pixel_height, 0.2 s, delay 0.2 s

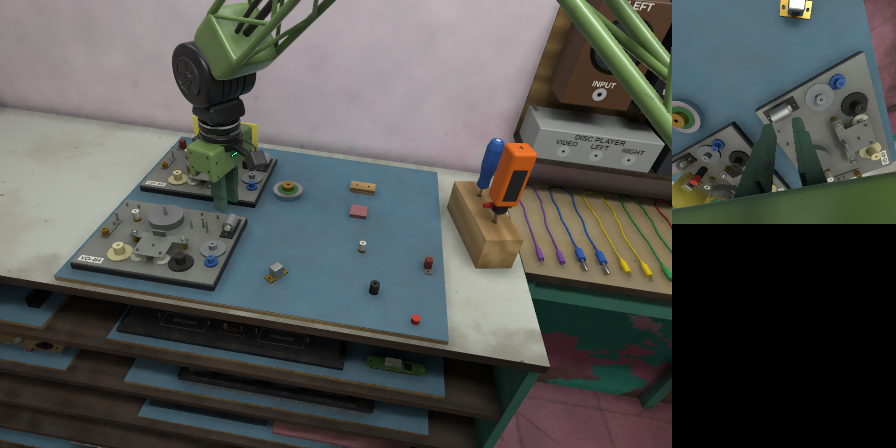R -158 474 629, -1 100 1, -39 0 -92, 22. Base. Camera 556, 5 62 78, 100 -8 0

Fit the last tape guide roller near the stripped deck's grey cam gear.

R283212081499500499500 B500500500
